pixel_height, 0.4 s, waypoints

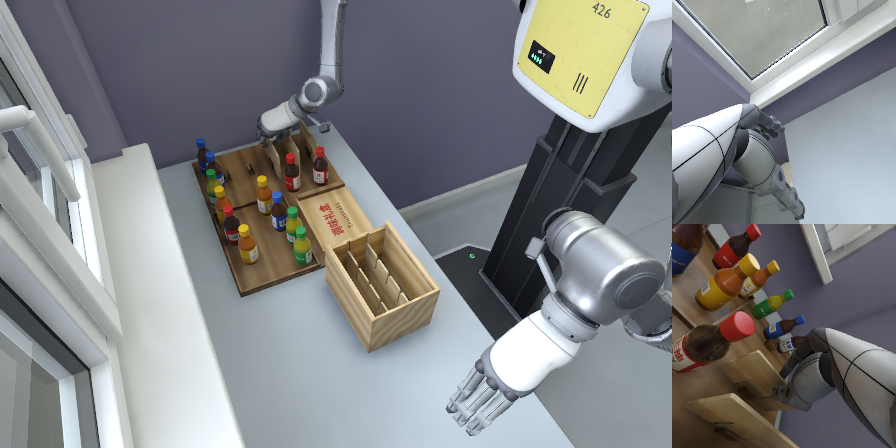R -184 863 1042, -25 91 34, -91 -10 -41, 4, tips 16 36 134, 17 66 135, 7 47 80, -11 44 71. L 216 632 246, 0 100 0, 81 0 58, 104, tips 9 10 133, 25 -112 135, 7 -113 135, -11 -113 131. Base. Camera 964, 0 76 65, 100 0 0

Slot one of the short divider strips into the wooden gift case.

R270144093500500500499t499500500i500499500m500500500r500500500 L489384332500500500500 B500500500
